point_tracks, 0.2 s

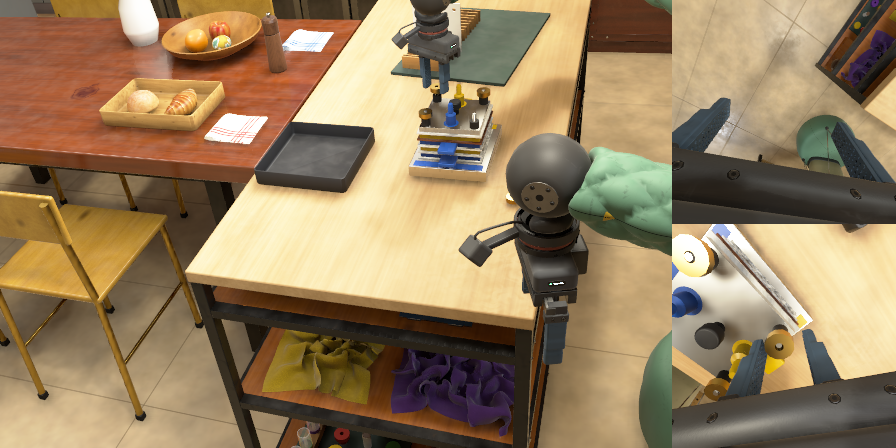R 222 -310 1657, 13 79 60, -67 -37 64, 40. L 249 113 904, 13 79 60, 0 -61 80, 110. Base. Camera 927, -13 -79 -60
0: (431.8, 32.9, 1.585)
1: (444.8, 87.3, 1.637)
2: (424.4, 80.4, 1.676)
10: (544.4, 239.8, 0.831)
11: (529.0, 280.6, 0.955)
12: (552.9, 356.4, 0.852)
base: (0.000, 0.000, 0.000)

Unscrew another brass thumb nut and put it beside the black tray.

0: (433.2, 33.7, 1.581)
1: (446.0, 88.1, 1.634)
2: (425.9, 80.9, 1.672)
10: (543.6, 241.8, 0.831)
11: (528.4, 282.2, 0.955)
12: (552.2, 358.3, 0.852)
